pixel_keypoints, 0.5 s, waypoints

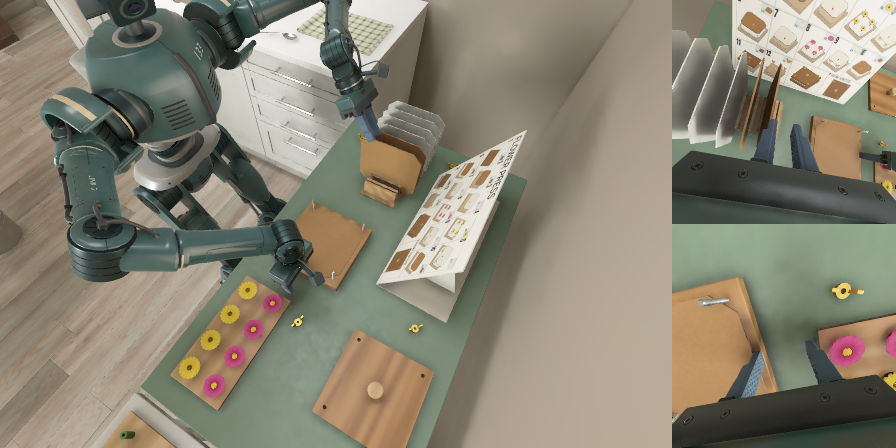R -100 136 863, 1 52 86, -50 75 -44, 59. L 94 -230 869, 44 75 49, -51 66 -55, 20. Base. Camera 1680, -1 -52 -85

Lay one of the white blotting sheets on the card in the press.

R454548500 L540283534556350541562337536 B500500500
